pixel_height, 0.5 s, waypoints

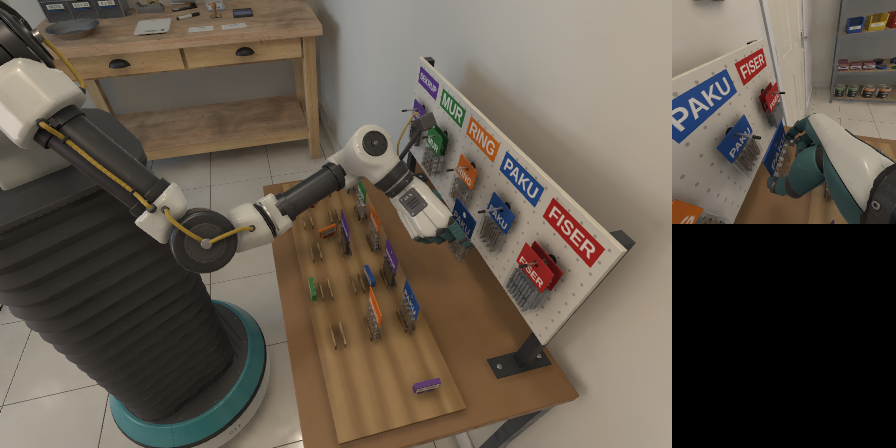R 220 484 461, 69 71 17, 24 0 -97, 39, tips 15 11 124, 15 84 125, 6 45 63, -10 42 56, -22 42 51. Base. Camera 716, -1 71 70, 100 1 0

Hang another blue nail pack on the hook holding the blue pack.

R460228236501500499485t501523497i502478497m500500500r501499500l501499501 B500500500
